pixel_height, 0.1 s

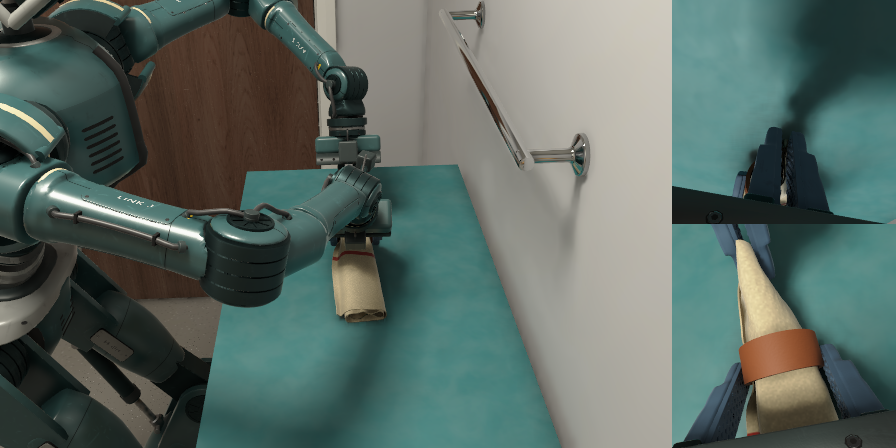R 13 647 1036, 0 76 64, 100 0 -1, 59. L 7 635 1128, 2 93 -38, 100 -1 0, 6. Base. Camera 679, -1 51 86, 100 3 0

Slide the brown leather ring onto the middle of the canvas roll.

R354239032500500500496 L349200044500500500498
